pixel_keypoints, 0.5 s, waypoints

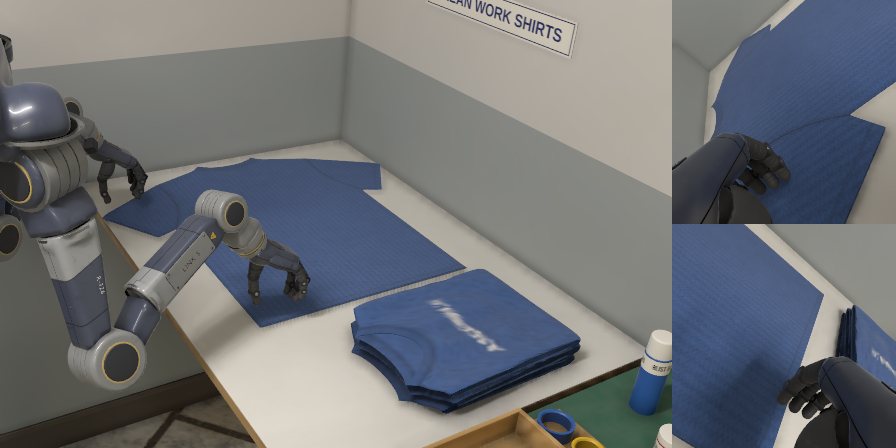R -117 131 1511, -7 88 47, 85 -20 50, 52, tips 15 13 125, 21 80 125, 4 80 125, -12 81 122, -27 83 109. L -482 -65 1820, -7 88 47, -84 20 -50, 51, tips 15 -14 124, 21 -80 125, 4 -80 125, -12 -81 122, -28 -83 109. Base. Camera 1692, 7 -88 -47

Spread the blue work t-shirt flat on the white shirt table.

R439546512t500500499i500500500m500500500r500500500l500501500 L285405511272481510304472511t500500500i500499500m500501500r500500500l500500500 B500500500
